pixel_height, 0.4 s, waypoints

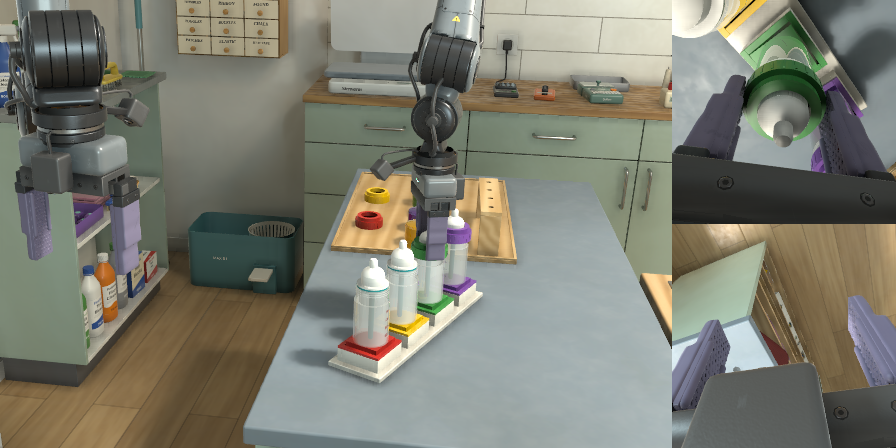R -256 323 779, 0 100 0, -95 0 32, 94. L 158 474 1199, 1 100 0, -13 0 99, 57. Base. Camera 605, 1 35 94, 100 -2 0

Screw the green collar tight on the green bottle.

R082251282 L428244131500502500512 B500500500
